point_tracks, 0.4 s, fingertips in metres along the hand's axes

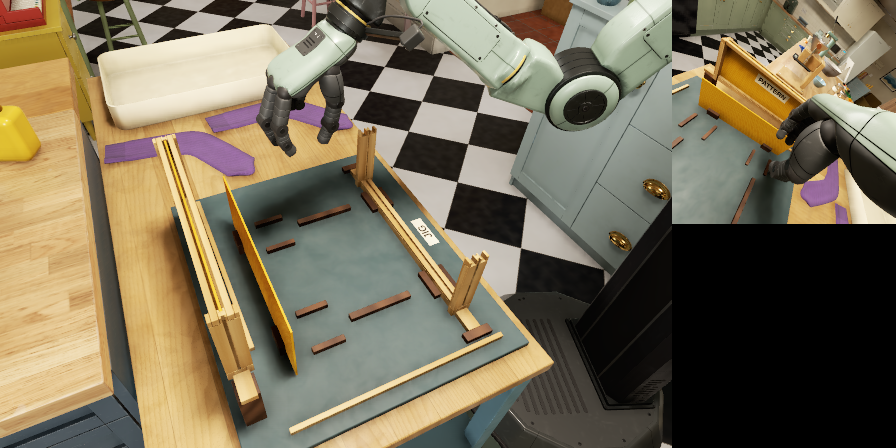R -49 -132 695, -6 70 71, -91 26 -33, 40, tips 19 25 149, 31 83 150, 8 84 150, -14 48 80. Base. Camera 658, 1 -69 -73
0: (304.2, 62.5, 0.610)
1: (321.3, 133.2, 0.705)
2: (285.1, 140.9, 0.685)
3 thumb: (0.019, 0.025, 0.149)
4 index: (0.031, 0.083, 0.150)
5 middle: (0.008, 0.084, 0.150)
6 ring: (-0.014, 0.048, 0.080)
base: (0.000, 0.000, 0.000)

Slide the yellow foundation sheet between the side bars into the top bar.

0: (283.0, 105.1, 0.597)
1: (293.9, 173.8, 0.687)
2: (271.1, 178.6, 0.674)
3 thumb: (0.020, 0.039, 0.147)
4 index: (0.030, 0.073, 0.149)
5 middle: (0.008, 0.073, 0.149)
6 ring: (-0.014, 0.048, 0.079)
